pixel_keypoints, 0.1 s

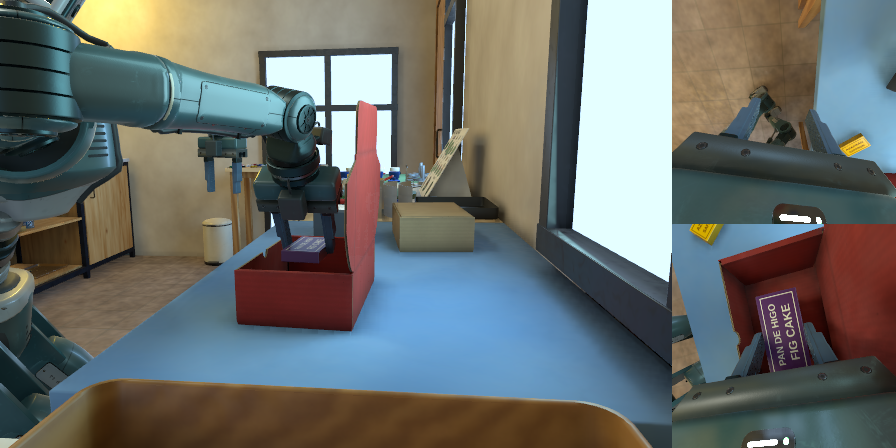R -41 27 760, 10 77 62, 98 3 -20, 55. L -271 -88 1245, 0 98 18, 92 8 -40, 64. Base. Camera 250, -1 -99 -17

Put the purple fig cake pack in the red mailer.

R463468521453562518497565520 L386369500 B500500500
